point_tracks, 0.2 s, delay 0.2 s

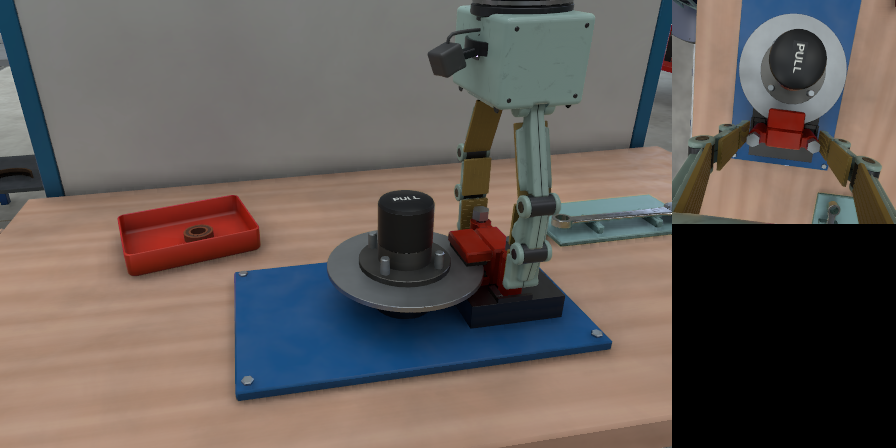R 175 19 614, 3 90 44, -17 -43 89, 117. Camera 372, -3 -90 -44
0: (505.5, 135.0, 0.561)
1: (522.5, 271.7, 0.554)
2: (470.0, 213.9, 0.675)

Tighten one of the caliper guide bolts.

0: (506.1, 130.8, 0.559)
1: (525.2, 270.3, 0.547)
2: (468.9, 209.2, 0.677)
